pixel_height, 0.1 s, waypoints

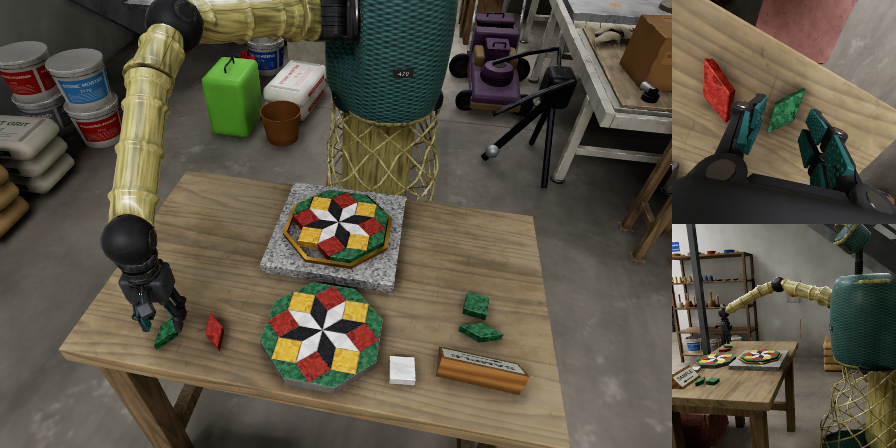R -350 792 550, 0 100 1, -100 0 2, 53. Base. Camera 852, 0 69 72, 100 -1 0

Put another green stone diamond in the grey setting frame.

R163319053500501500500 B500500500
